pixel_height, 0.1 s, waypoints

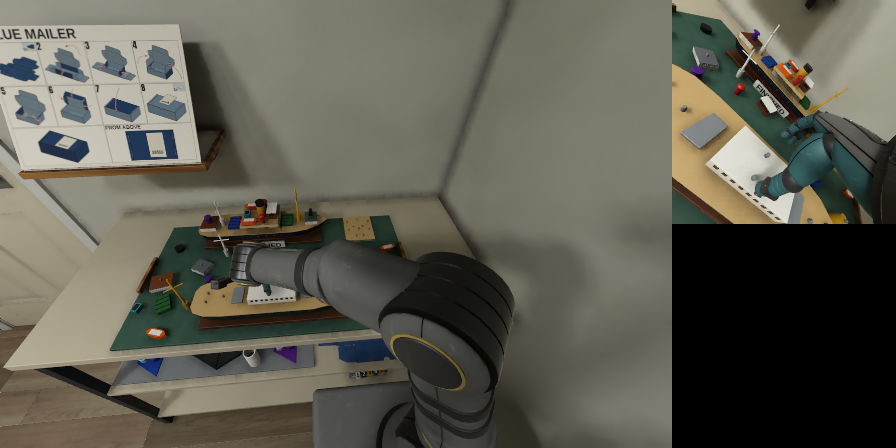R -161 528 366, -1 100 -1, -8 1 100, 66, tips 13 0 104, 18 78 105, 3 79 105. Base. Head -5 44. Camera 645, 0 69 73, 100 0 0

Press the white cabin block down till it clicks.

R272270109501500499501t500500500i500500500m500500500 B500500500 E495500
